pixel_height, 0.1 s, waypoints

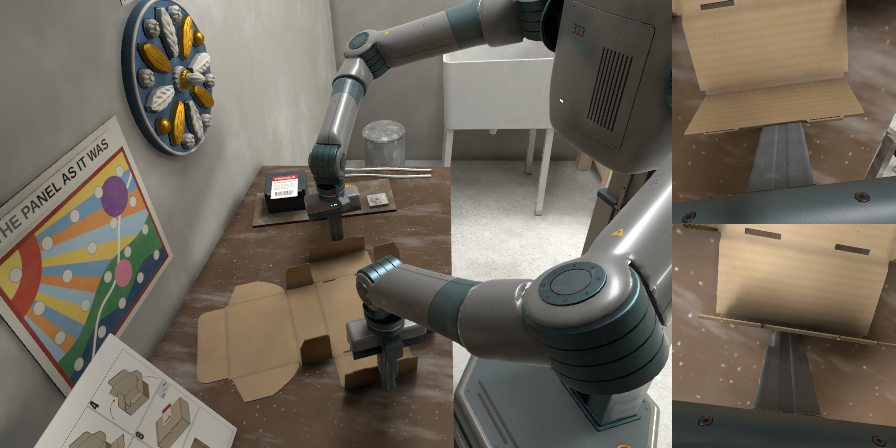R -75 796 942, 0 100 1, -97 0 -23, 0. L 19 784 528, -1 100 0, 97 1 23, 0. Base. Camera 820, -6 61 79, 99 10 0

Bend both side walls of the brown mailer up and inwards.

R338252014500500500500 L387383011498500498501 B500500500
